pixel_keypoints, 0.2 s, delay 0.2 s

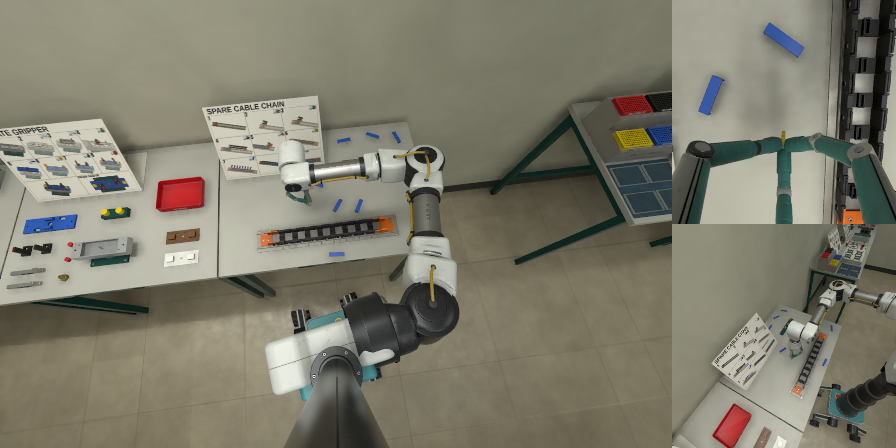R -119 -90 1114, 3 35 94, -39 87 -31, 0, tips 0 -8 198, 6 3 198, -4 2 198. Base. Camera 1096, 0 -36 -93

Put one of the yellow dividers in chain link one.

R437485470446502471445506474t500506498i493494497m507496497 B500500500
